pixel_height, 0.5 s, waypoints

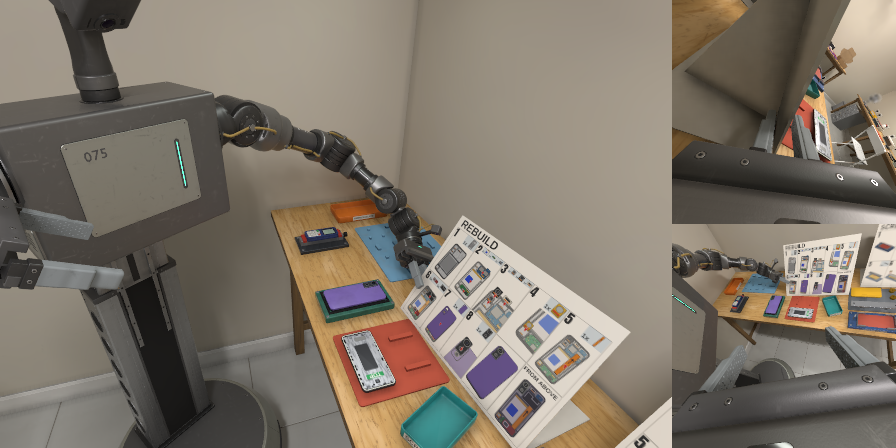R -274 249 353, 60 57 56, 67 3 -74, 110. L 240 631 769, 14 36 -92, -80 -51 -32, 23. Base. Camera 719, 1 51 86, 100 -2 0

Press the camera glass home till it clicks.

R092251470 L423284087500500500494 B500500500
